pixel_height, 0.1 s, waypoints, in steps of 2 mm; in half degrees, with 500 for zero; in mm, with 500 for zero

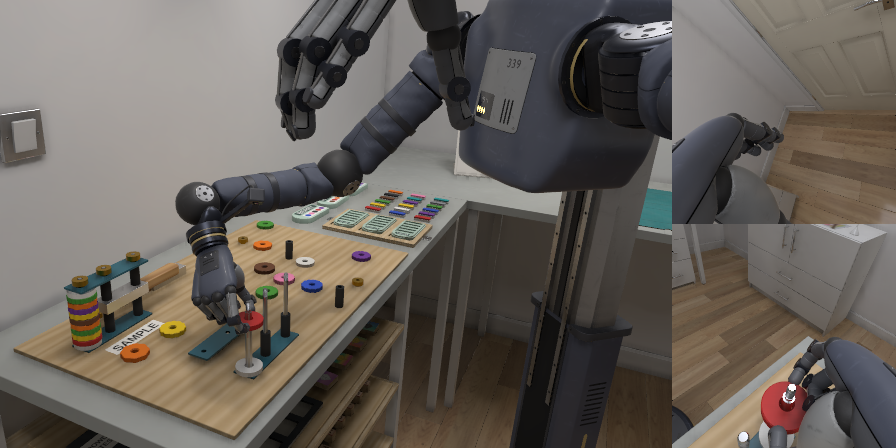R -118 475 804, 46 89 -1, -1 0 -100, 26, tips 16 19 106, 16 75 107, 6 45 62, -10 43 56, -22 42 51. L 33 61 379, 0 100 0, 96 0 29, 96, tips 15 12 123, 21 -106 124, 4 -106 125, -13 -107 122, -28 -104 102. Camera 1423, 1 35 94, 100 -4 0

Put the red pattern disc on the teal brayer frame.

R250346453500500500485t501507498i501492498m500500500r500500500l501499501 L381113681500500500500
